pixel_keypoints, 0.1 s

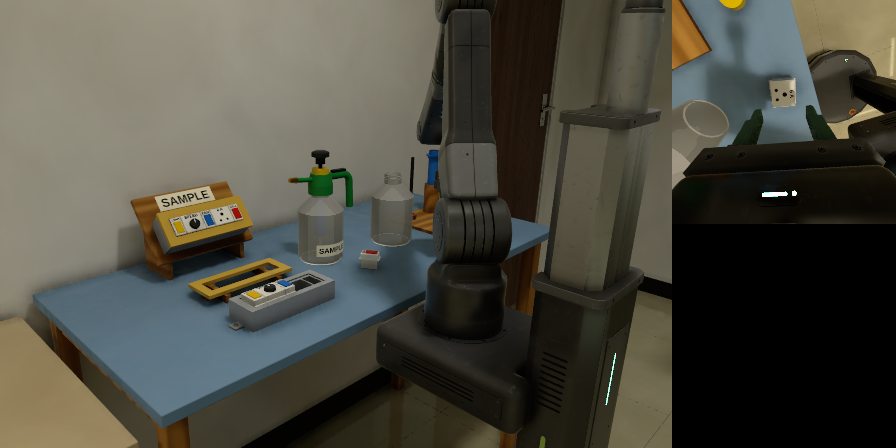R 291 -8 1425, -1 95 31, 46 28 -84, 62. Base. Camera 548, 1 -95 -32

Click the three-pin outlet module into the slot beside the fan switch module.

R620436511607499511628512511
